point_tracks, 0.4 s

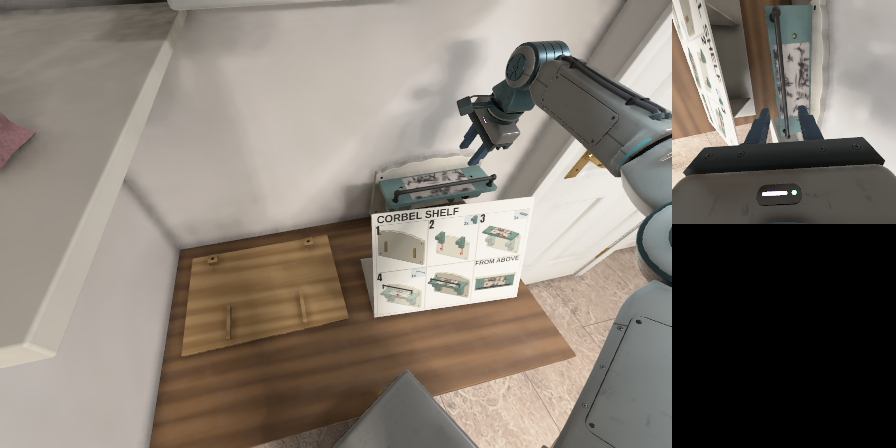R 322 -172 671, -6 42 91, -21 -89 40, 40. Base. Head 50 50. Camera 761, 0 -64 -77
0: (498.3, 112.8, 0.563)
1: (473.8, 161.6, 0.660)
2: (463.8, 141.6, 0.683)
base: (0.000, 0.000, 0.000)
head: (0.868, 0.880)

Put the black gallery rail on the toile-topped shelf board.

done
